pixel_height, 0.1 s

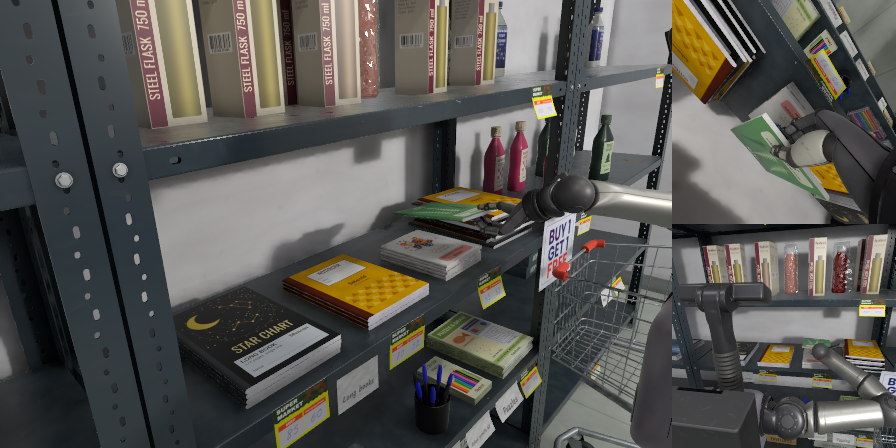R 303 316 982, -69 -16 70, -11 99 12, 3, tips 13 38 103, 17 54 104, 3 53 105, -10 52 102. Base. Camera 459, -2 32 95, 100 5 0

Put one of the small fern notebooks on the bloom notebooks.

R479227100490500491497t500518491i499490497m500494498r501497499 B500500500
